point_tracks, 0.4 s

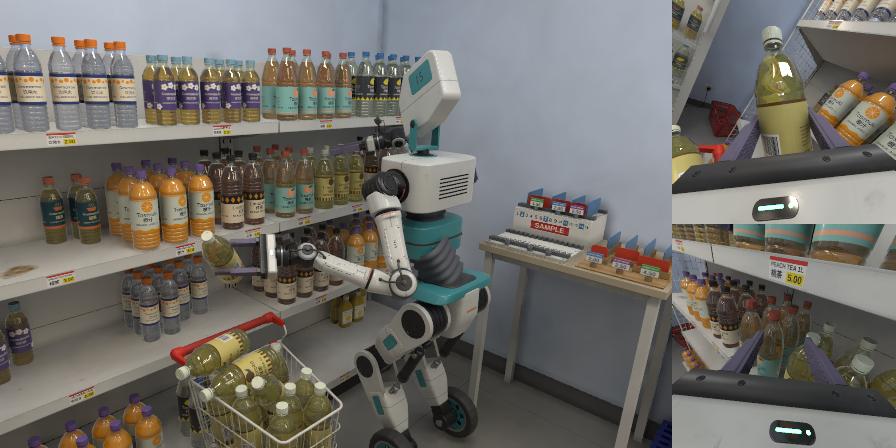R -4 -298 1964, -97 17 18, 12 -29 95, 75. L -342 99 1413, -98 2 -20, -12 -86 49, 79. Base. Camera 1423, 3 -96 -28
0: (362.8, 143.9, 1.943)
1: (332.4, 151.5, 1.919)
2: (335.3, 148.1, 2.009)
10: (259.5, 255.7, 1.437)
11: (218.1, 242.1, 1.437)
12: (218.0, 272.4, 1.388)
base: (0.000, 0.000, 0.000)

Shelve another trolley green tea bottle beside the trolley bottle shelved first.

0: (361.8, 140.0, 1.928)
1: (332.8, 149.4, 1.891)
2: (332.7, 146.1, 1.982)
10: (257.9, 242.1, 1.478)
11: (224.1, 220.3, 1.496)
12: (214.9, 245.0, 1.452)
base: (0.000, 0.000, -0.001)
